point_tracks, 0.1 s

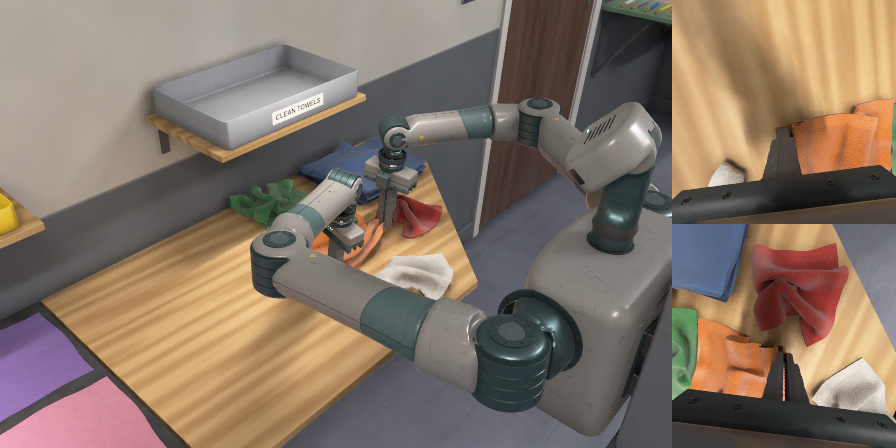R 130 -9 1732, -4 81 58, 82 36 -45, 4. L -5 117 1612, -8 77 64, -63 -53 56, 0. Base. Camera 1015, 0 -83 -56
0: (388.7, 180.8, 1.662)
1: (380.7, 218.0, 1.737)
2: (388.5, 221.3, 1.727)
10: (336.9, 233.6, 1.536)
11: (330.3, 268.6, 1.618)
12: (335.5, 273.3, 1.607)
base: (0.000, 0.000, 0.000)

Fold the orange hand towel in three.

0: (388.6, 181.0, 1.662)
1: (381.3, 218.6, 1.737)
2: (387.9, 221.3, 1.728)
10: (336.4, 234.4, 1.539)
11: (328.3, 267.8, 1.624)
12: (336.8, 275.5, 1.606)
